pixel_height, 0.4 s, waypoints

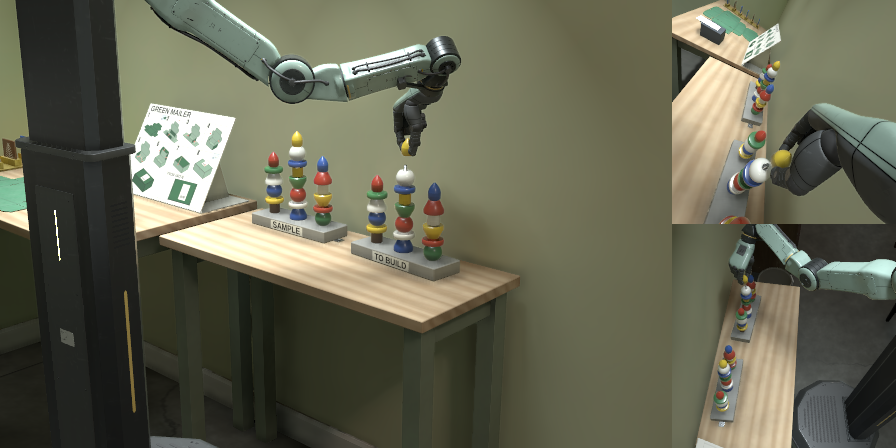R 174 441 2145, 0 100 0, -38 0 92, 12, tips 20 34 148, 22 77 150, 8 54 76, -13 51 68. Camera 738, 0 28 96, 100 0 0

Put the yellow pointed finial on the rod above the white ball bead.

R405152284502500499488t501515496i502484495m500500500r500499501
